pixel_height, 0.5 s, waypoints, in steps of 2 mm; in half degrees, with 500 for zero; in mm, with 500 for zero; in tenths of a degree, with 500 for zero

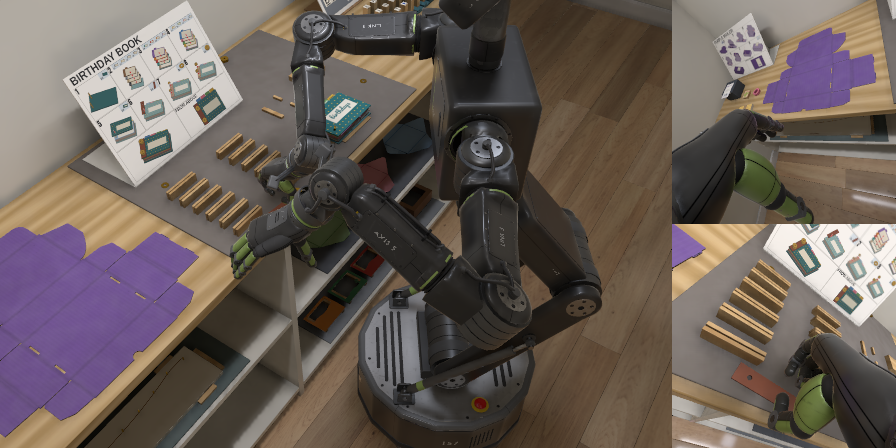R -153 1145 1160, 0 100 0, -76 0 66, 12, tips 16 27 104, 18 64 105, 6 44 71, -10 40 63, -21 39 57. L -116 892 756, 0 100 1, 100 0 -1, 96, tips 15 12 123, 21 -106 124, 4 -106 125, -13 -107 122, -28 -104 102. Base. Camera 1990, -1 73 69, 100 2 0

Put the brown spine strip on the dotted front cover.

R278199422500500500510t500494502i499508502m500500503r500500503l500500503 L275261549 B500500500
